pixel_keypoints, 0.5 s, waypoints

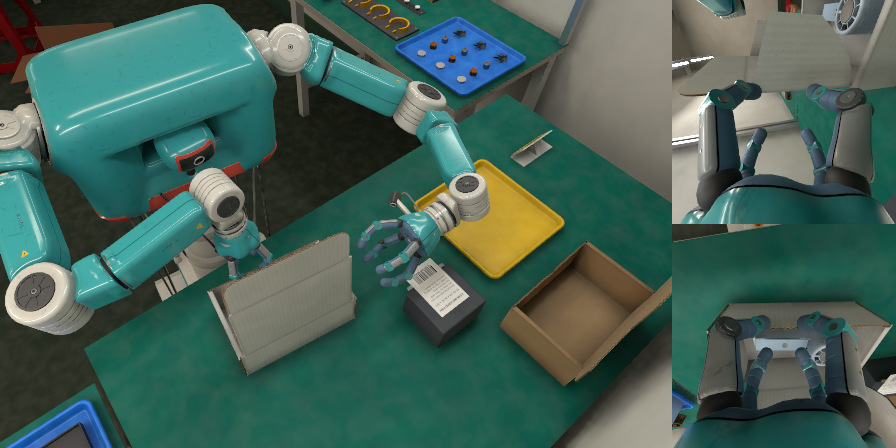R -174 77 958, 9 58 81, 96 15 -22, 44, tips 0 -29 123, 28 0 123, 0 29 123, -29 0 123. L 70 69 860, -82 55 -12, -23 -14 96, 66, tips 0 40 123, 40 0 123, 0 -40 123, -40 0 123. Base. Camera 941, 0 -59 -81

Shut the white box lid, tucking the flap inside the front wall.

R311573439354586460382587422t500490500i511500500m500510500r490500500 L604482392544544429560569399t500509500i509500500m500491500r491500500
